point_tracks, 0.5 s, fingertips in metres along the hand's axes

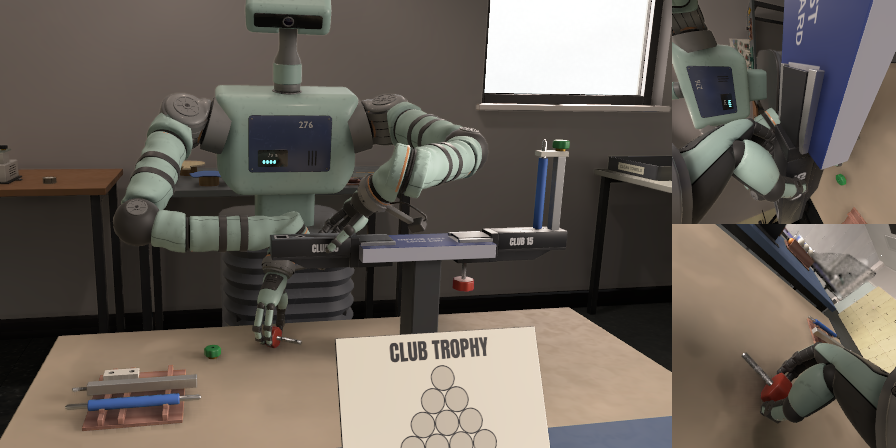R -120 210 1222, 0 98 22, -37 20 -91, 36, tips 13 14 105, 18 63 106, 3 62 105. L -13 34 1120, -67 74 4, 18 22 -96, 34, tips 12 -13 105, 17 -59 105, 3 -59 105. Base. Camera 498, 2 -98 -22
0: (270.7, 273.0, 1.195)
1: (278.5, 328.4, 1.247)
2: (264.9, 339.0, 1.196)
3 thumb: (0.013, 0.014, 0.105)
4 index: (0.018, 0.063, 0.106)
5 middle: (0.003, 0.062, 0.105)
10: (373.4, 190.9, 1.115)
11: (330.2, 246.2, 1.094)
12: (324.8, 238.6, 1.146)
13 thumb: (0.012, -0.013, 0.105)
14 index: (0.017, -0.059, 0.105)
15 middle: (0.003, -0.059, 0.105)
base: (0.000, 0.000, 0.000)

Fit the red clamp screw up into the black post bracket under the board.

0: (270.6, 269.6, 1.194)
1: (276.2, 326.9, 1.237)
2: (267.1, 333.8, 1.203)
3 thumb: (0.014, 0.033, 0.100)
4 index: (0.017, 0.050, 0.103)
5 middle: (0.003, 0.055, 0.104)
10: (374.4, 190.1, 1.115)
11: (330.4, 244.3, 1.101)
12: (326.5, 238.8, 1.139)
13 thumb: (0.015, -0.047, 0.094)
14 index: (0.017, -0.037, 0.097)
15 middle: (0.004, -0.046, 0.100)
